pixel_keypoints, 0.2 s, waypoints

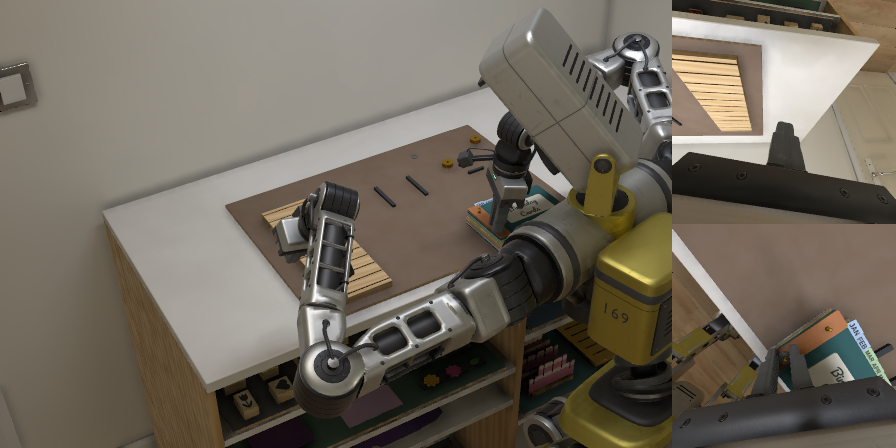R 311 -2 1870, -10 81 58, -10 -59 80, 16. L -74 53 1638, -35 39 85, -89 13 -43, 0. Base. Camera 1172, -5 -81 -59

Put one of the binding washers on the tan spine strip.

R671421501660505502656492499 B500500500
